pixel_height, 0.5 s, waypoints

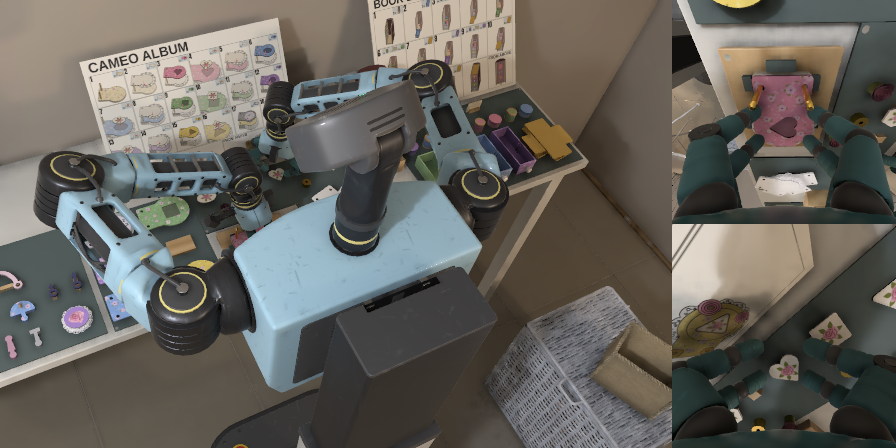R 13 1197 1023, 2 100 8, 97 0 -24, 33, tips 19 -25 109, 19 25 110, -19 25 109, -19 -25 109. L -18 1165 817, 18 98 9, -45 0 89, 47, tips 19 32 131, 19 -31 131, -19 -30 131, -19 30 131. Base. Camera 1204, 10 80 59, 99 -12 0

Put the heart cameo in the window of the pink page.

R277169004500500500500t500500500i500500500m500500500r500500500 L243225089500500500502t500501500i500498500m500499500r500501500 B500500500
